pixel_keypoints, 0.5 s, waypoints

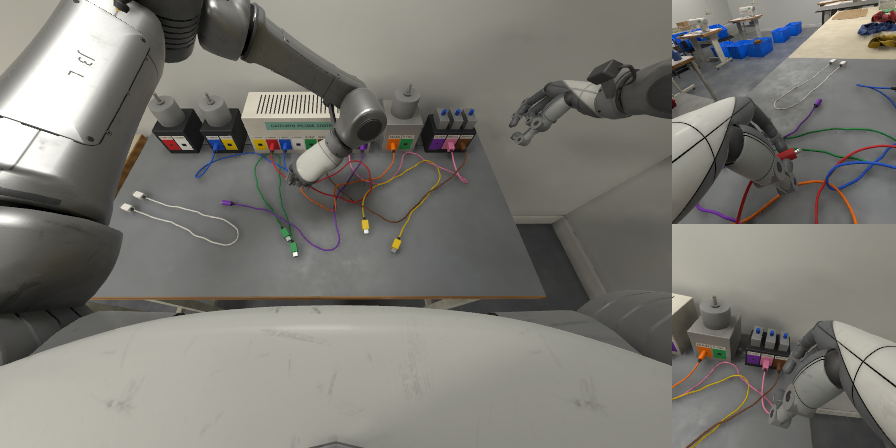R 390 -204 494, -33 36 87, 26 -85 45, 13, tips 16 30 122, 18 71 123, 7 47 80, -11 44 71. L -92 -124 600, -28 16 95, 73 -60 32, 2, tips 18 -38 122, 19 -65 124, 7 -48 68, -11 -47 60. Base. Head 0 62. Camera 1390, 0 -47 -88

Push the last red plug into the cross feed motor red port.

R744287499674366502674355496t500500500i499500500m500500500r500500499 L410388520420415517416418523t501491497i501510495m500501501r500500500 B500500500
